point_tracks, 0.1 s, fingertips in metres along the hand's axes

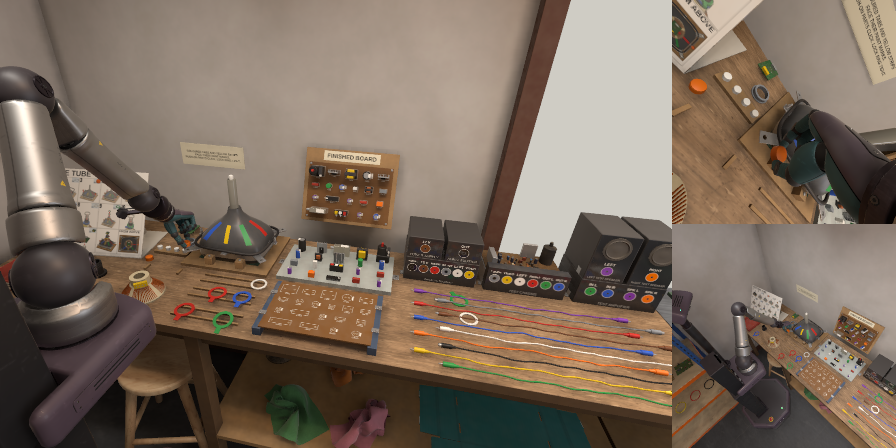R -491 57 1156, 23 86 46, -2 -47 88, 10, tips 15 28 124, 15 62 125, 7 44 64, -9 41 57, -22 41 51. Base. Camera 708, 3 -89 -46
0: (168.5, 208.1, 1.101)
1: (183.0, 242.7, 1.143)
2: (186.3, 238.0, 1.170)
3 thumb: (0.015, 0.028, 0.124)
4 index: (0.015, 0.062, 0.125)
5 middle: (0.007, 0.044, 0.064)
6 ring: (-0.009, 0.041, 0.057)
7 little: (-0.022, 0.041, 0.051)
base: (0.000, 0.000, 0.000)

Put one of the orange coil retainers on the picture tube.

0: (190.6, 201.0, 1.084)
1: (204.7, 236.1, 1.127)
2: (207.1, 233.0, 1.144)
3 thumb: (0.016, 0.043, 0.120)
4 index: (0.017, 0.050, 0.121)
5 middle: (0.006, 0.045, 0.063)
6 ring: (-0.010, 0.043, 0.056)
7 little: (-0.022, 0.042, 0.050)
